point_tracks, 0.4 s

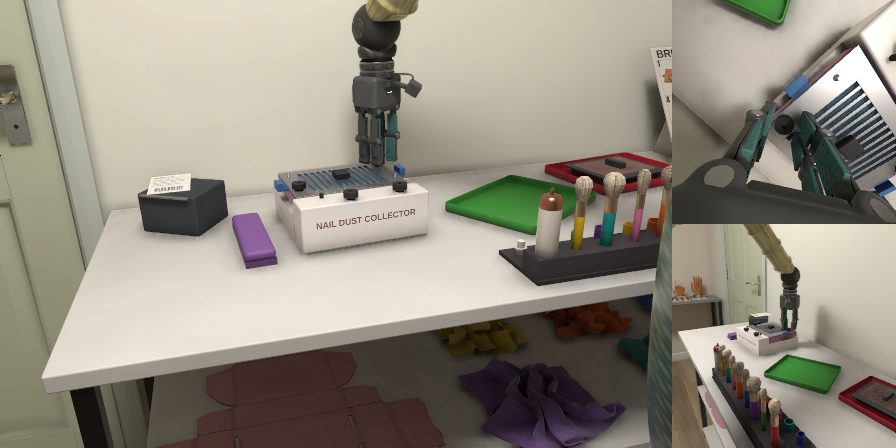R 81 -138 1101, 4 93 37, -67 30 -68, 32. Base. Camera 387, -4 -93 -37
0: (376.2, 88.8, 1.057)
1: (385.4, 149.0, 1.119)
2: (368.5, 154.8, 1.084)
base: (0.000, 0.000, 0.000)

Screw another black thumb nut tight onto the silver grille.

0: (374.6, 73.6, 1.039)
1: (383.9, 135.0, 1.106)
2: (366.9, 141.7, 1.061)
